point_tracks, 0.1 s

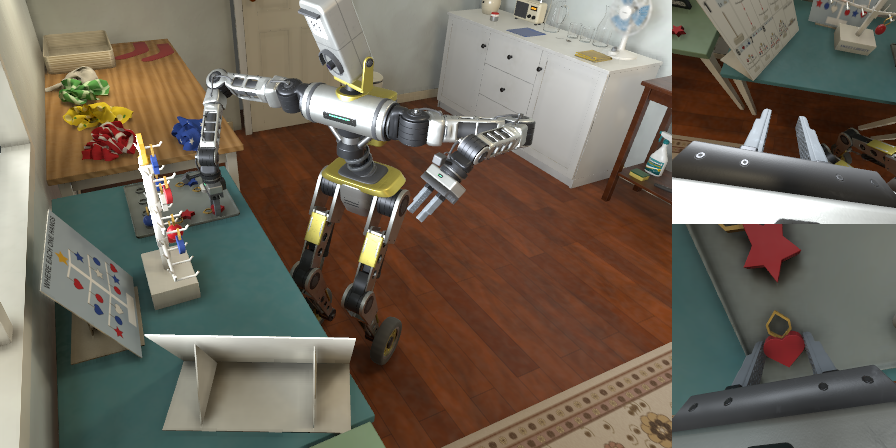R -436 -57 1805, -2 81 58, -44 -53 73, 52. L 208 -30 1276, -64 75 16, -39 -50 77, 36. Base. Camera 1026, 2 -82 -58
0: (210.5, 178.6, 1.735)
1: (217.3, 212.3, 1.779)
2: (212.1, 202.2, 1.831)
10: (448.1, 175.4, 1.257)
11: (410.8, 206.0, 1.298)
12: (422.0, 216.5, 1.255)
base: (0.000, 0.000, 0.000)

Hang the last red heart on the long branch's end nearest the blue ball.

0: (210.5, 175.3, 1.728)
1: (216.2, 209.0, 1.772)
2: (211.5, 199.8, 1.821)
10: (448.2, 175.4, 1.257)
11: (410.8, 206.0, 1.298)
12: (422.0, 216.4, 1.255)
